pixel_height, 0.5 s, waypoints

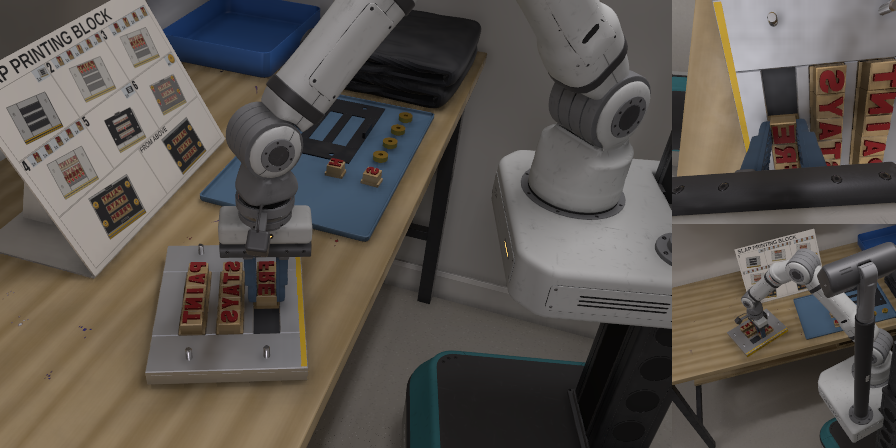R -62 615 692, 0 100 0, -100 0 -8, 25. Camera 655, 3 59 81, 100 -5 0

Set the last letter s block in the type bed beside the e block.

R265287043500500500510
